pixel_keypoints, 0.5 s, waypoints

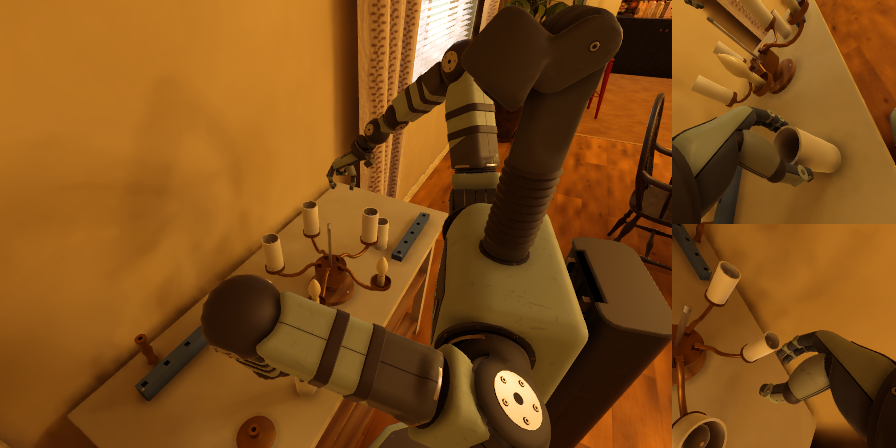R 20 -117 1075, 2 80 59, -96 -15 24, 42, tips 13 12 105, 20 67 106, 5 67 106, -8 34 55. L -77 327 831, 2 80 60, -2 60 -80, 63, tips 13 -2 105, 20 -77 106, 5 -77 106, -8 -34 55. Base. Camera 1642, -2 -80 -60

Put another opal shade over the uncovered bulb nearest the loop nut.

R505387500t499499500i500500500r500500500 L462657501465724508468685494t500491500i500507500m500508500r500500500 B500500500
